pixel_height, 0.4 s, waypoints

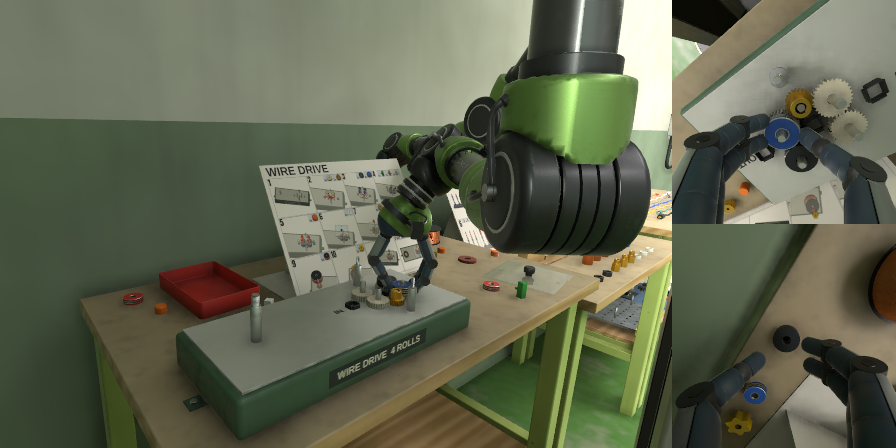R 117 299 1239, 0 100 0, 98 0 -20, 37, tips 0 -27 145, 12 26 147, -12 27 147. L 122 273 691, 1 100 1, -100 1 -1, 28, tips 0 23 145, 12 -22 147, -12 -22 147. Base. Camera 360, 1 24 97, 100 -3 0

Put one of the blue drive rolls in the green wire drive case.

R371227045500498500504t500498501i500502500m500502500 L400281088499500501485t500498500i500502500m500502500 B500500501
